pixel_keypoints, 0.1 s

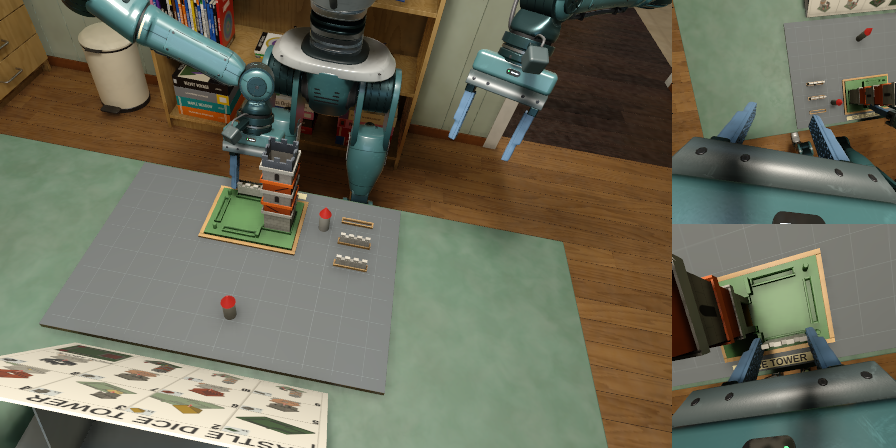R -173 -80 896, -15 85 51, -98 -19 3, 59. L 222 -126 665, -28 83 49, -87 -43 24, 74. Base. Camera 1520, 10 -63 -77

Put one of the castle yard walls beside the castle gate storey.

R419361506433449505399438505 B500500500
